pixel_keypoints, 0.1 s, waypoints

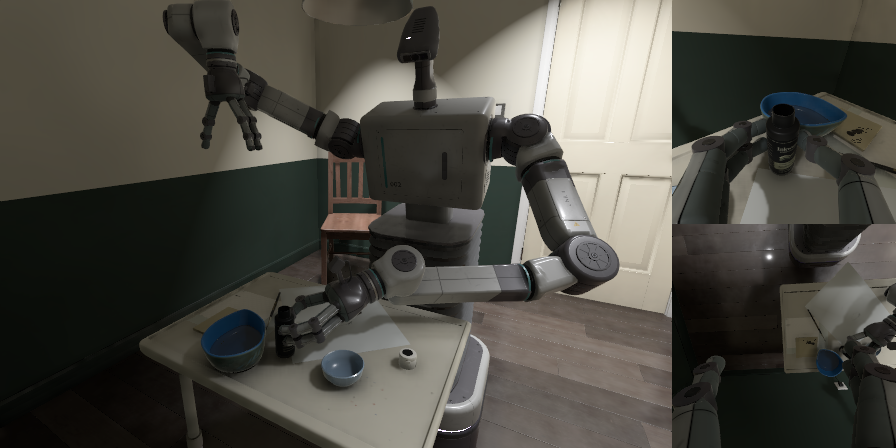R -235 -178 741, 1 96 27, 87 13 -48, 126, tips 0 -75 146, 12 74 147, -12 74 147. L -84 176 583, -89 38 -24, -35 -25 90, 27, tips 0 20 145, 12 -23 147, -12 -23 147. Camera 380, -1 -96 -27

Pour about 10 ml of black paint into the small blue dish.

R387290500370377500418378500 L512596494448633483453647505t500489496i500511497m500511497
